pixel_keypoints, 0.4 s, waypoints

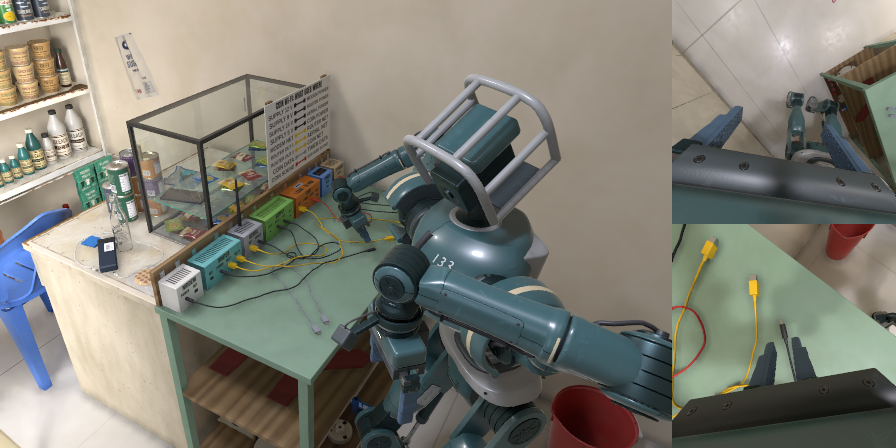R 95 40 1732, 38 69 62, 38 50 -78, 23. L 82 241 796, -2 85 53, -27 -52 81, 110. Base. Camera 1800, 2 -85 -53

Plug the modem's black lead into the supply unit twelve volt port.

R520496520530528519535539520 L559647500 B500500500
